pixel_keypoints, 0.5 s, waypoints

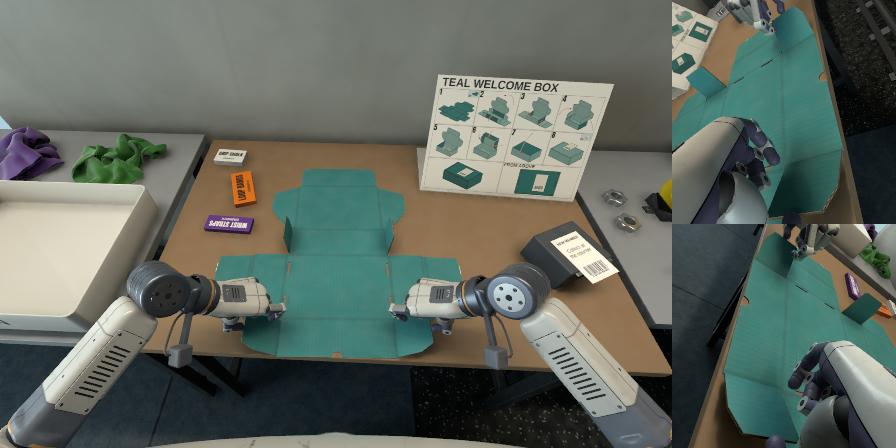R 163 201 638, -2 61 79, -95 -26 18, 30, tips 16 15 107, 16 76 108, 6 44 74, -10 40 66, -21 39 60. L -158 200 640, 1 61 79, -95 25 -18, 30, tips 15 -15 107, 16 -77 108, 6 -44 74, -10 -40 66, -22 -39 60. Base. Head 0 52. Camera 665, 0 -62 -79

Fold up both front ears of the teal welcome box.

R584609452563646471544633454t500506499i500494498m500500498r500501497l500500498 L418608449438645469457632451t501494499i500507498m500500496r500500497l501500497 B500500500
